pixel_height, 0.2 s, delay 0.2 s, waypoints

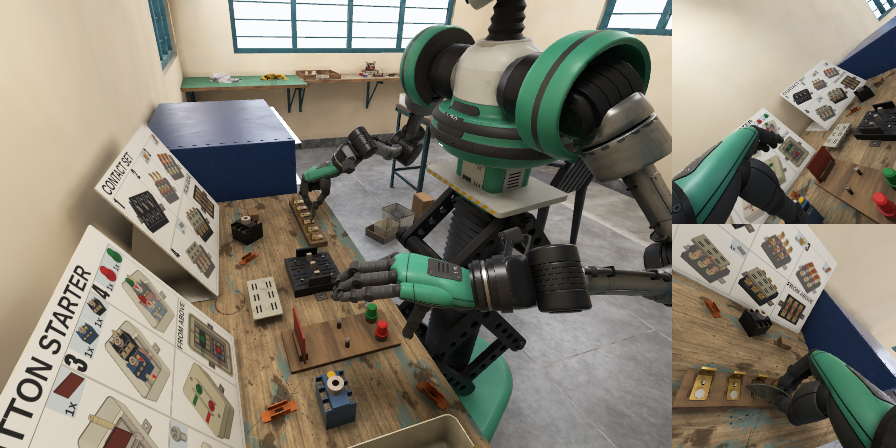R -54 445 868, -11 99 5, -98 -12 16, 0, tips 14 40 123, 21 51 124, 5 53 125, -10 43 56, -22 42 51. L 64 346 366, -53 84 14, 81 54 -22, 96, tips 15 12 123, 21 -106 124, 4 -106 125, -13 -107 122, -28 -104 102. Base. Camera 504, 1 50 86, 100 -2 0

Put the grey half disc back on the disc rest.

R312208056500500500501t503521491i498487494m500491495r500500500l500500500 L376307157 B500500500
